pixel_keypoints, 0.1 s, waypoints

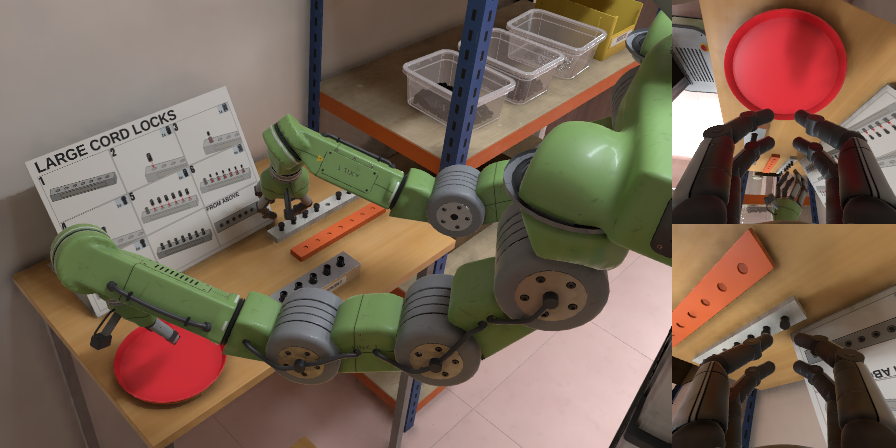R -112 -37 1411, -12 42 90, -98 9 -18, 22, tips 18 -19 146, 18 19 147, -18 18 147, -18 -19 146. L -275 157 1108, 20 45 87, -85 -36 38, 21, tips 18 19 146, 18 -19 146, -18 -18 146, -18 19 147. Base. Camera 943, 4 -77 -64

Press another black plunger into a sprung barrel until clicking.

R444430501454471500436472503t500500500i500500500m500500499r500500500 L298603500320634501342651500t500501500i500500500m500500500r500500500 B499500500
